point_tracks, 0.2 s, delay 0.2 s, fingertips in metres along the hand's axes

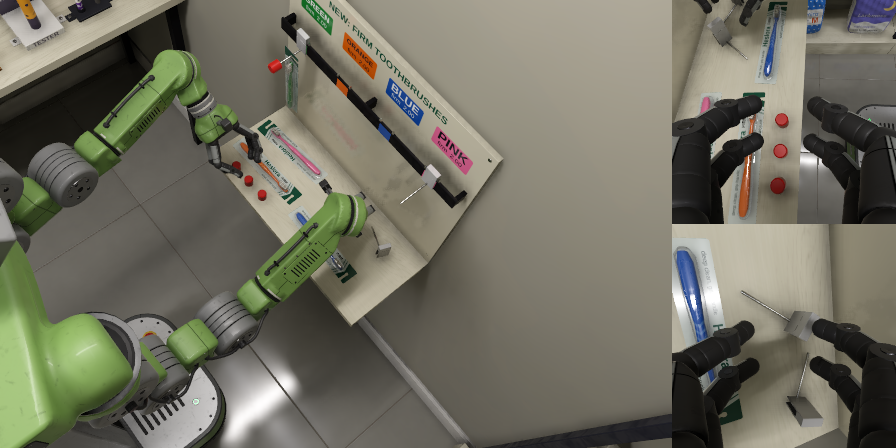R 27 -16 1444, 5 1 100, 81 -58 -4, 47, tips 18 -32 147, 18 31 147, -18 31 147, -18 -31 147. L -208 -138 1401, 47 71 53, -73 65 -22, 36, tips 18 26 147, 18 -26 147, -18 -26 147, -18 26 147. Base. Camera 1389, 10 -39 -92
0: (344.7, 215.1, 1.324)
1: (334.8, 224.4, 1.445)
2: (358.1, 207.7, 1.443)
3 thumb: (0.018, -0.032, 0.147)
4 index: (0.018, 0.031, 0.147)
5 middle: (-0.018, 0.031, 0.147)
6 ring: (-0.018, -0.031, 0.147)
10: (212.8, 120.3, 1.337)
11: (233.7, 170.1, 1.395)
12: (252.6, 154.5, 1.407)
13 thumb: (0.018, 0.026, 0.147)
14 index: (0.018, -0.026, 0.147)
15 middle: (-0.018, -0.026, 0.147)
16 ring: (-0.018, 0.026, 0.147)
base: (0.000, 0.000, 0.000)

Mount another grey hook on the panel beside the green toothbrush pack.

0: (324.1, 195.6, 1.332)
1: (331.8, 221.8, 1.442)
2: (346.0, 197.3, 1.446)
3 thumb: (0.018, -0.031, 0.147)
10: (212.6, 120.3, 1.337)
11: (233.5, 170.2, 1.395)
12: (252.5, 154.5, 1.407)
